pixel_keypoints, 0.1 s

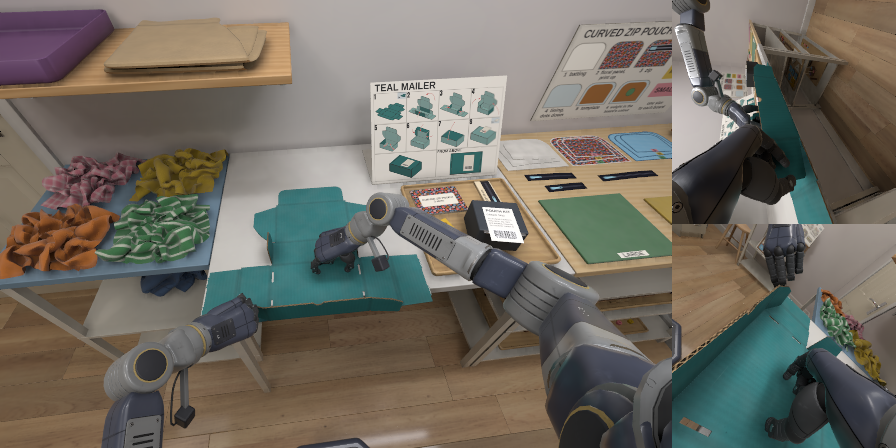R -10 114 770, -1 60 80, -100 7 -6, 40, tips 15 8 124, 14 82 125, 6 44 73, -10 41 65, -21 39 59. L -202 194 657, -19 -2 98, -96 21 -18, 4, tips 15 -33 124, 16 -60 125, 7 -44 75, -10 -40 66, -21 -39 60. Base. Head -7 49. Camera 1489, 0 -66 -75

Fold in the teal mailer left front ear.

R496534517507571514486574515t500502500i501502501m500500499r500500500l500500500 L402636525402619520416613521t500500500i499499500r500500500l500500500 B500500500 E501500
